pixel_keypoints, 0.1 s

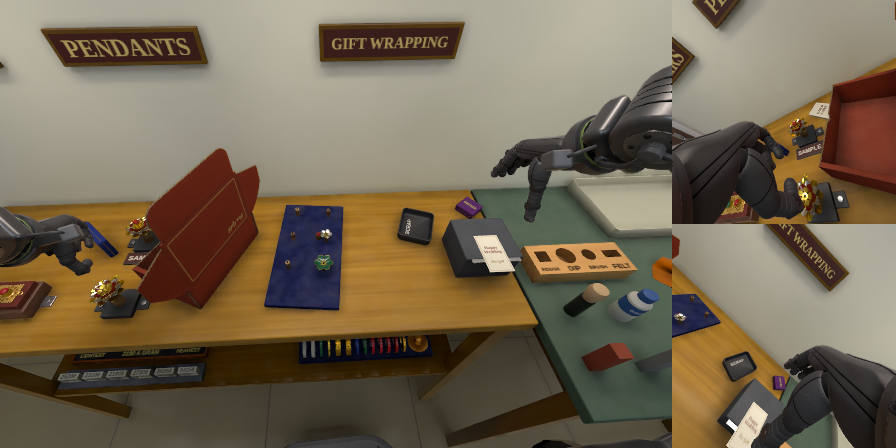R 275 -50 450, 0 66 75, -9 -75 65, 81, tips 13 -10 103, 18 89 104, 3 90 105, -11 90 102, -24 88 86. L -410 54 485, 3 64 77, 43 69 -59, 16, tips 14 -19 91, 15 -59 91, 5 -36 62, -8 -34 55, -18 -34 49. Base. Camera 565, 0 -65 -76

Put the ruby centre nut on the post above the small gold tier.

R719344500 L196412396257519410261490422t500500500i500500500m500500500r500500500l500500500 B500500500
